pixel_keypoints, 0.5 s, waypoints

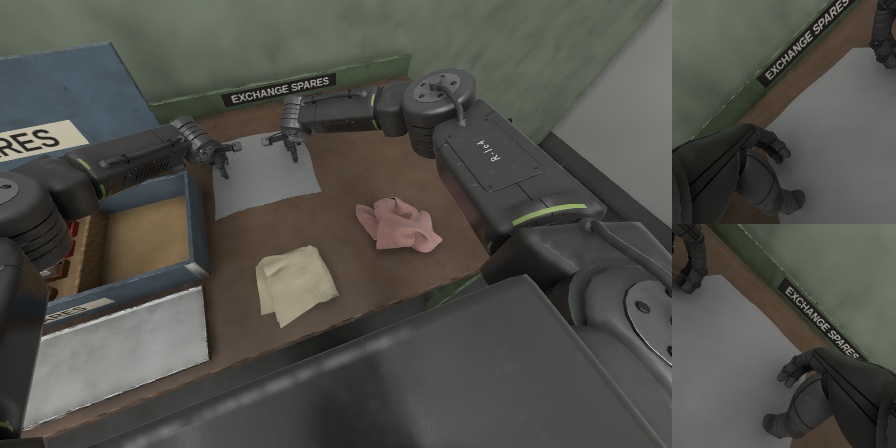R -125 -204 729, 0 53 85, -35 -80 49, 41, tips 12 13 104, 20 66 105, 5 66 105, -8 34 55, -18 33 50. L -308 -153 699, 0 53 85, 34 80 -50, 41, tips 12 -13 104, 20 -66 106, 5 -66 105, -8 -34 55, -18 -33 50. Base. Head -20 58. Camera 539, 0 -53 -85

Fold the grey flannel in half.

R450345517460407519454390512t500500500i500500500m500501501r500500500l500500500 L372369518392431519389411512t500500500i500500499m500500500r500500500l501500499 B500500500
